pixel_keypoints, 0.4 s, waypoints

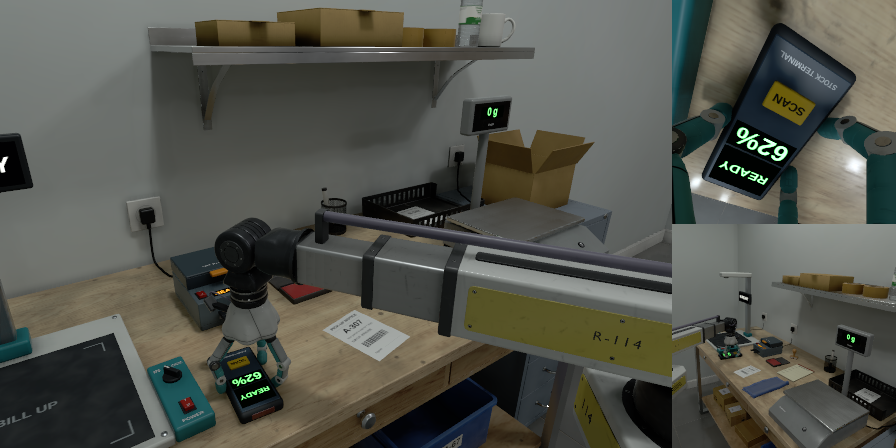R -141 260 785, 0 93 37, 86 -19 47, 76, tips 0 -59 147, 32 25 146, -31 24 145. Camera 553, 0 -93 -37

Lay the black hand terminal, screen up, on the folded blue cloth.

R413617489395717494439694486t500531496i485476492m514478494
